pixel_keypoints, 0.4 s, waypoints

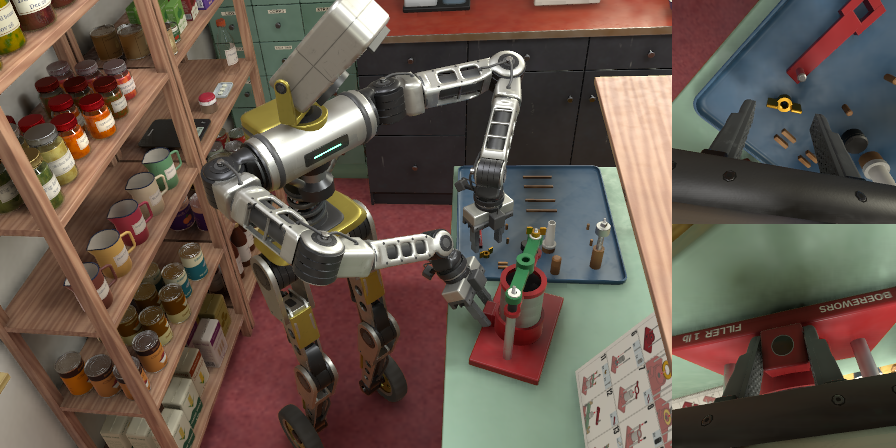R 334 197 1419, 60 74 31, 44 -63 64, 39. L 366 44 1568, 11 75 65, 90 -36 26, 56. Base. Camera 2031, -11 -75 -65

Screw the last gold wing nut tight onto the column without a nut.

R620574500647643503652621497 L650482511661529511635546511
